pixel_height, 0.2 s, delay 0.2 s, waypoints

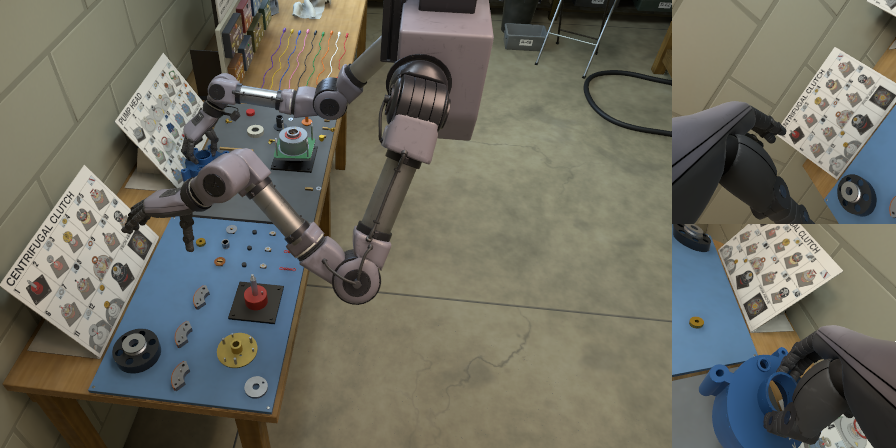R -401 1058 1366, -1 100 0, -84 -1 -54, 42, tips 14 18 124, 23 74 125, 5 75 125, -12 43 56, -28 40 51. L -349 825 806, -29 94 -16, 91 21 -37, 96, tips 15 12 123, 26 -105 124, 5 -106 125, -16 -106 122, -40 -102 103. Base. Camera 1213, 0 70 71, 100 0 0

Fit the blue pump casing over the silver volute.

R210138202501500499486t505538487i498481495m500479493r500500500l500500500 L163234388501500500500 B500499500
